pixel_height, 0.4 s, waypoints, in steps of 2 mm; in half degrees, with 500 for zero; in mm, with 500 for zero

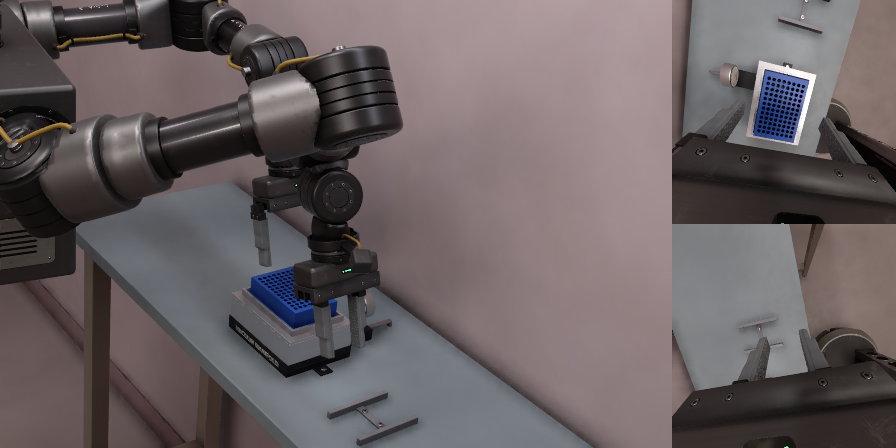R 96 799 1237, 19 95 -25, -80 0 -60, 42. L 23 790 1472, 18 96 -23, -80 0 -60, 104. Camera 1806, 5 45 89, 99 -11 0

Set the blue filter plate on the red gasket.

R341342504 L278227525500500500500
